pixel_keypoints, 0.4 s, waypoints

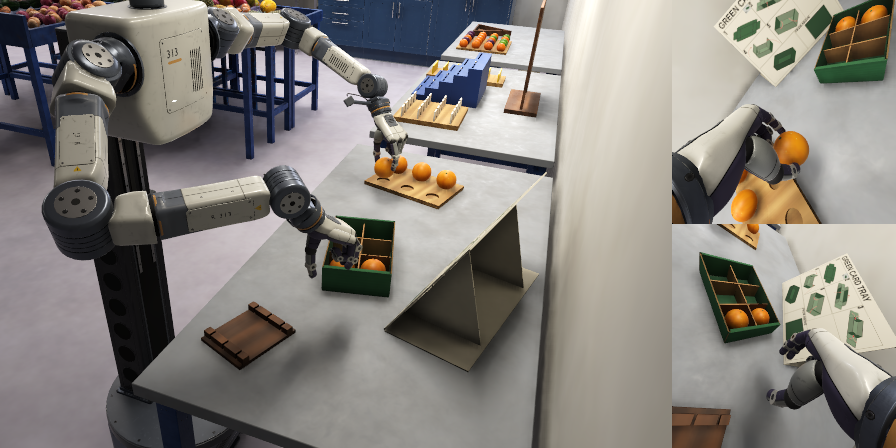R -12 83 1100, -4 87 50, 85 -23 47, 60, tips 15 9 124, 23 84 125, 6 84 125, -10 41 66, -22 39 60. L 144 -178 1612, -7 88 48, -61 -41 67, 34, tips 15 -13 124, 15 -80 125, 6 -45 63, -10 -43 56, -22 -41 51. Base. Camera 1624, 4 -87 -50

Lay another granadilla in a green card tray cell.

R495482500477568501509554499t500500500i500500500m500500500r500500500l501501500 L553379408541440406551448410t500487498i501512498m500500500r500500500l500500501 B500500500
